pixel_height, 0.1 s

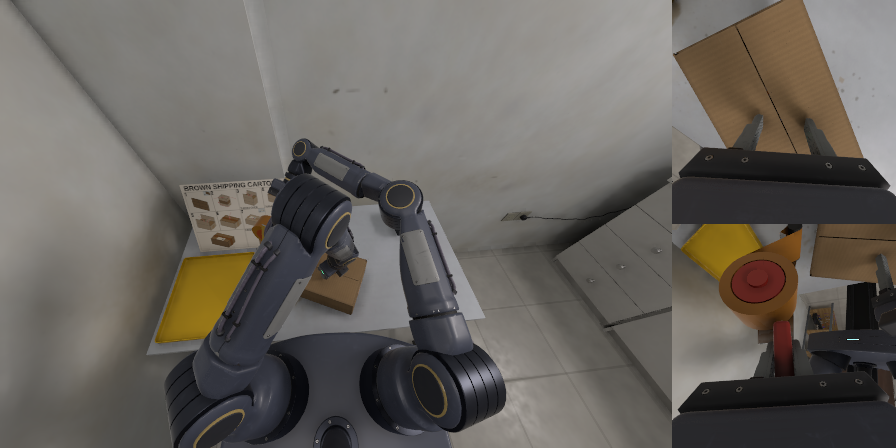R -178 534 416, -42 65 -63, 90 27 -33, 22. L -17 748 366, -17 97 20, 76 0 65, 59. Base. Camera 867, 0 79 61, 100 0 0

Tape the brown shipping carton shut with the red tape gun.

R277224322500500499478 L330270114499500501501 B500500500
